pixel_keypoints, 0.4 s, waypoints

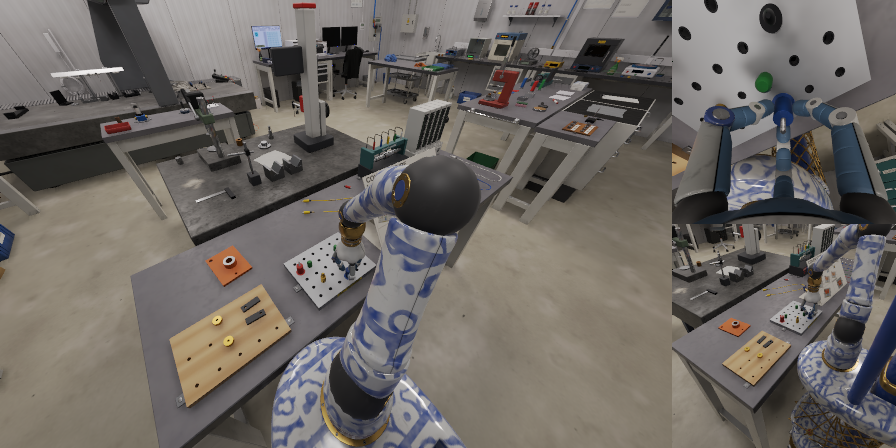R 45 156 759, 0 73 68, 92 27 -29, 25, tips 0 -21 145, 17 10 145, -18 9 146. Base. Camera 685, 0 -73 -68

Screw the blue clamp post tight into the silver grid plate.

R514532500505572479519562521t500498501i503502501m497502501 B500500501
